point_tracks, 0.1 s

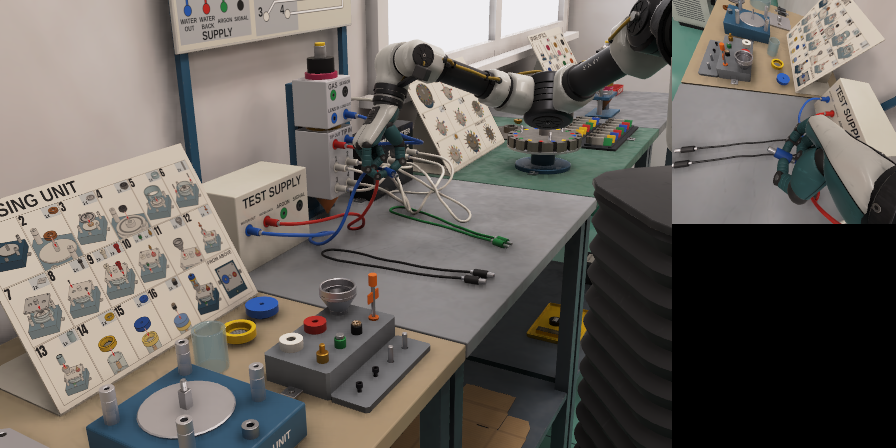R 103 -90 1364, 33 91 23, -84 40 -37, 1, tips 18 35 106, 18 58 107, 7 45 62, -10 43 56, -22 42 51. Base. Camera 548, -4 -94 -34
0: (368.3, 117.0, 1.336)
1: (393.0, 174.2, 1.368)
2: (384.0, 178.4, 1.360)
3: (0.018, 0.035, 0.106)
4: (0.018, 0.058, 0.107)
5: (0.007, 0.045, 0.062)
6: (-0.010, 0.043, 0.056)
7: (-0.022, 0.042, 0.051)
base: (0.000, 0.000, 0.000)

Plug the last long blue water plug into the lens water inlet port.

0: (367.2, 117.5, 1.335)
1: (391.7, 174.8, 1.366)
2: (383.3, 178.7, 1.359)
3: (0.021, 0.055, 0.093)
4: (0.024, 0.037, 0.092)
6: (-0.010, 0.044, 0.055)
7: (-0.021, 0.041, 0.051)
base: (0.022, 0.026, -0.088)
